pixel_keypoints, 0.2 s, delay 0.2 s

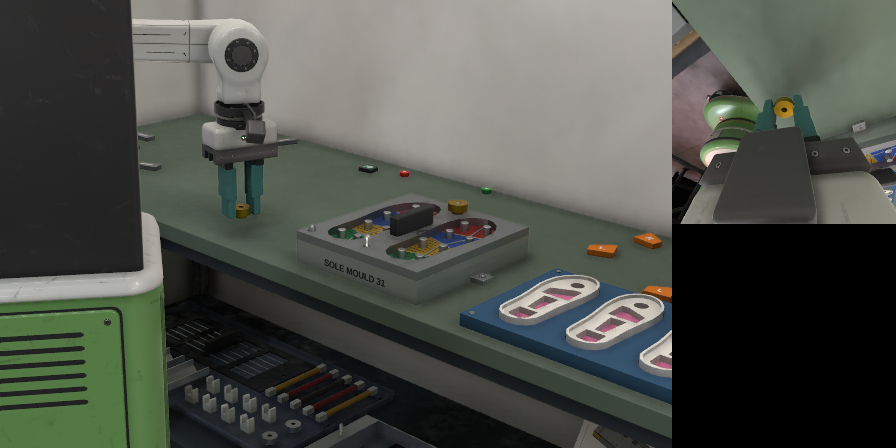R -135 -25 1550, -1 94 33, 87 -15 47, 27. Base. Camera 531, 1 -94 -33

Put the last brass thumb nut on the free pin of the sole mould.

R431299462426429467439426459 B500500500
